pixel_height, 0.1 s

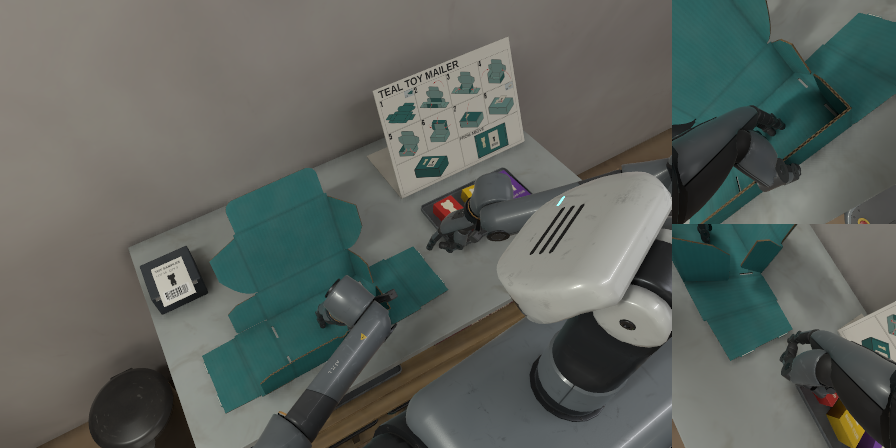R 229 1020 687, 27 94 -19, -76 33 55, 0, tips 34 82 88, 31 125 113, 6 40 64, -13 38 59. L -45 1037 494, 11 95 -30, 44 -32 -84, 67, tips 21 -24 123, 29 -107 123, 6 -109 124, -18 -107 121. Base. Camera 1074, -5 79 61, 100 7 0

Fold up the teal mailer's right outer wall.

R459255032500500500500i500500500m500500500r500499500 L347336025494501497485t501494499i500499500m500496500r500500500 B500500500
